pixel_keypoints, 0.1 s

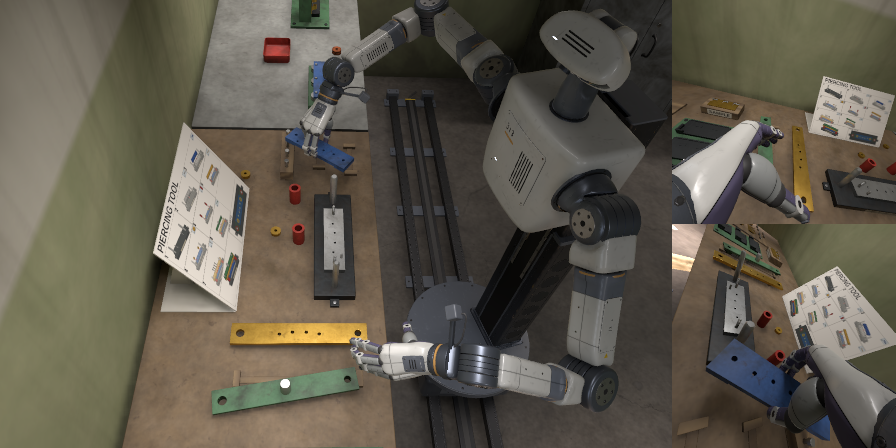R -49 -227 1548, -5 62 78, -56 63 -53, 49, tips 15 15 125, 24 79 125, 6 80 125, -10 42 56, -22 42 51. L 93 229 1083, -31 -18 93, 93 -26 26, 96, tips 15 12 123, 21 -106 124, 4 -106 125, -13 -107 122, -28 -104 102. Base. Camera 1219, 4 -61 -79

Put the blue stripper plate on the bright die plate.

R484334482488374482480391485t504546483i498474494m499475492r500500500l500500500 L570701499570651499519678499 B500500500
